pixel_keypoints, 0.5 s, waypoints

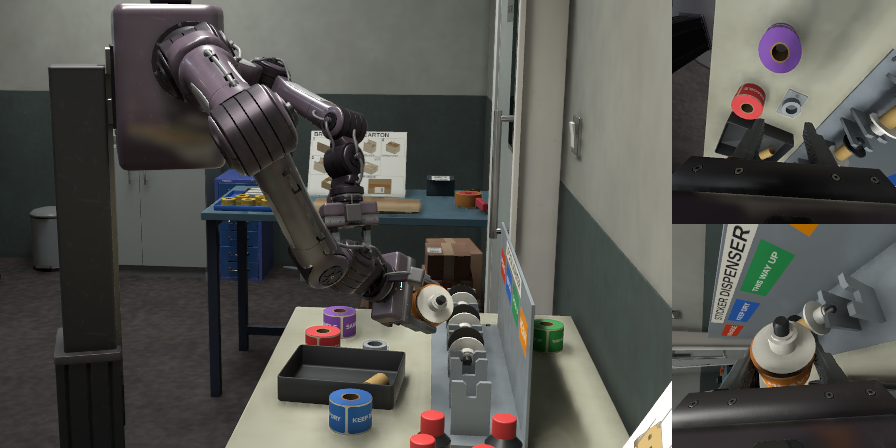R 158 141 1545, 67 36 65, -12 92 -38, 66. L 34 78 1827, 9 99 -13, 97 -5 24, 48. Base. Camera 614, 0 -98 -20

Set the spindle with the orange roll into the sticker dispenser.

R573620454634632440609691462 L511469500 B500500500
